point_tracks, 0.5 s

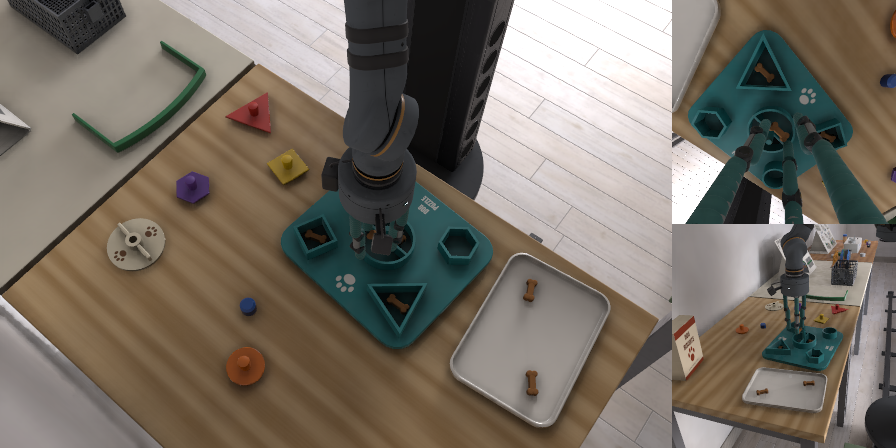R 57 23 1025, 2 47 88, -70 64 -32, 42. Camera 996, -2 -47 -88
0: (374.6, 198.7, 0.919)
1: (386.0, 225.4, 1.035)
2: (358.3, 251.5, 1.015)

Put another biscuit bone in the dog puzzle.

0: (373.8, 210.9, 0.950)
1: (376.7, 243.7, 1.059)
2: (366.7, 253.2, 1.051)
